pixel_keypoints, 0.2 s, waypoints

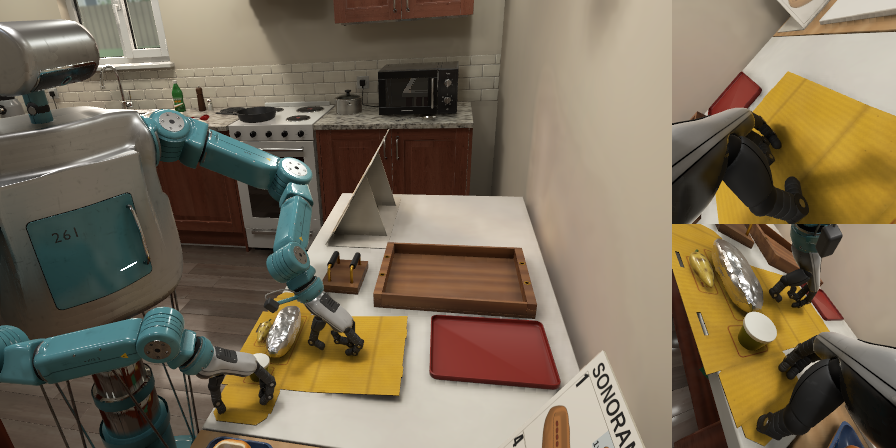R -174 330 887, 8 91 41, 95 -19 25, 61, tips 14 7 124, 21 83 126, 4 82 125. L -1 275 1010, 2 90 43, -94 -13 32, 28, tips 16 -17 107, 16 -77 108, 6 -43 74. Base. Camera 670, -7 -91 -41

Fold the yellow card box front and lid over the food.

R396694505388777506423762502t502506500i500499500m500501500 L498621500490688499508694501t499500500i499500499m500500500 B500500500
